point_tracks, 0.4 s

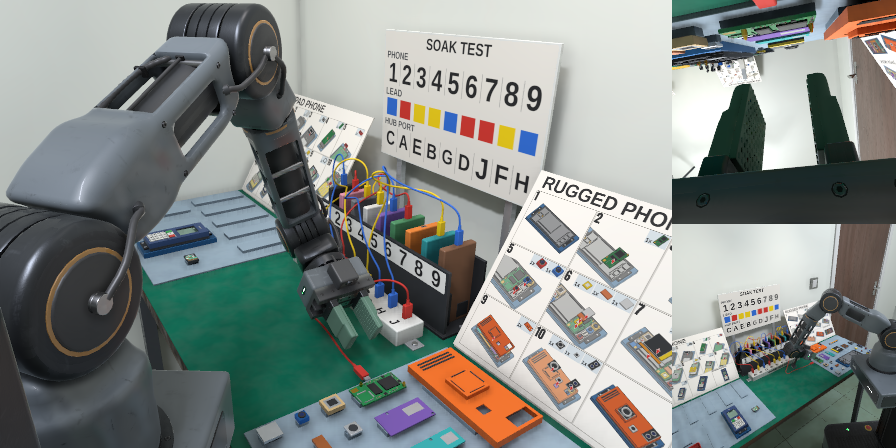R 34 151 752, 46 75 -48, 85 -21 49, 32. Base. Camera 1307, 0 -92 -39
0: (321.3, 263.1, 0.809)
1: (343.8, 335.6, 0.739)
2: (374.2, 324.3, 0.764)
base: (0.000, 0.000, 0.000)

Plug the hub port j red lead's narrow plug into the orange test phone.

0: (320.9, 267.9, 0.816)
1: (343.6, 338.2, 0.741)
2: (374.1, 327.0, 0.766)
